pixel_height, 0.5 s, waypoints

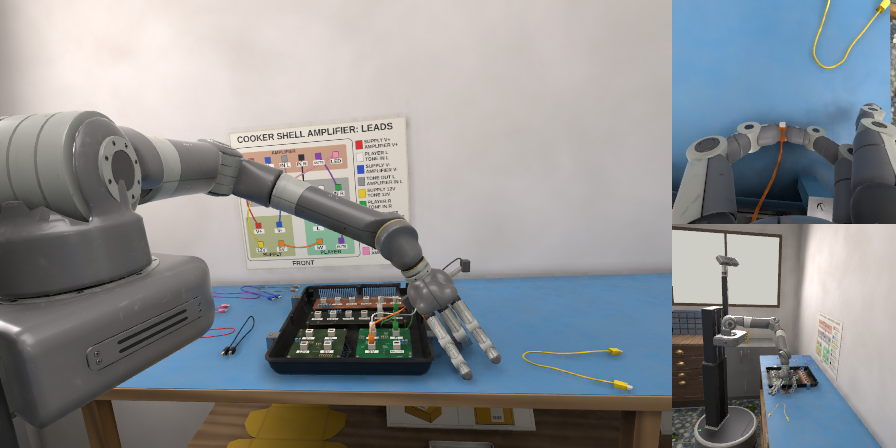R 248 423 745, 51 86 -6, -6 -4 -100, 5, tips 0 -17 158, 30 106 172, 0 11 160, -30 120 161. Base. Camera 437, -2 19 98, 100 8 0

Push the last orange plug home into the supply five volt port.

R463323048503499499495t500503499i500502498m500495498r500488509 B500500500
